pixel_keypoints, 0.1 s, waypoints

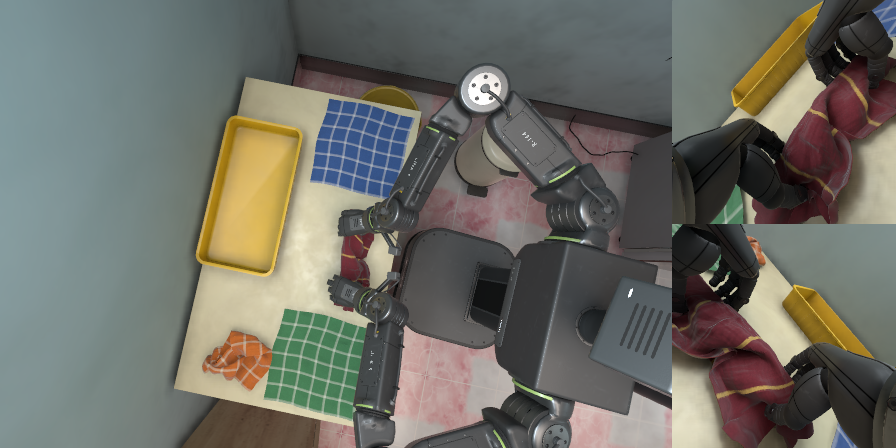R 39 17 981, 0 8 100, -100 10 -1, 19, tips 13 16 104, 17 55 105, 3 41 106, -10 41 102, -23 43 92. L 24 155 968, 0 8 100, 93 36 -3, 35, tips 14 -9 104, 18 -57 106, 3 -56 105, -11 -51 103, -23 -50 92. Base. Camera 995, 0 -8 -100

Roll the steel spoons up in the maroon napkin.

R516503500518508500509509500t501516497i500491498m500494498r500497500l500497500 L509593501516592501501583500t500484498i500510497m500505499r500502499l500499500 B500500500
